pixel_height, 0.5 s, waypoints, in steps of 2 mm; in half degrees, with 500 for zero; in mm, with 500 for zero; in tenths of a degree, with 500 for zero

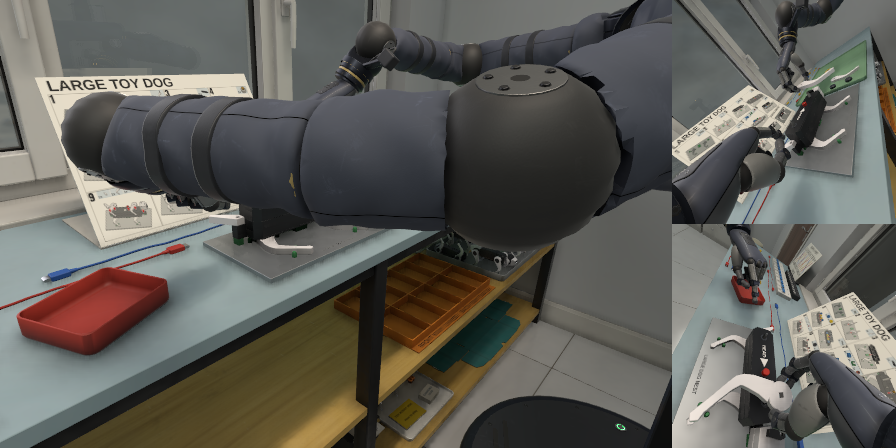R -24 169 776, 0 100 0, -95 0 -31, 35, tips 15 22 124, 24 73 125, 7 72 125, -10 41 57, -22 41 52. L -162 207 521, 2 93 37, -4 37 -93, 0, tips 33 -78 94, 29 -110 121, 6 -40 64, -10 -38 59, -22 -37 55. Base. Camera 1024, 1 37 93, 100 -2 0

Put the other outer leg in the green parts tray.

R322152428500500500485t501520495i499490498m500492497r500502499l500500499 L210211416t500500501i500500500m500500500r500500500l500499500
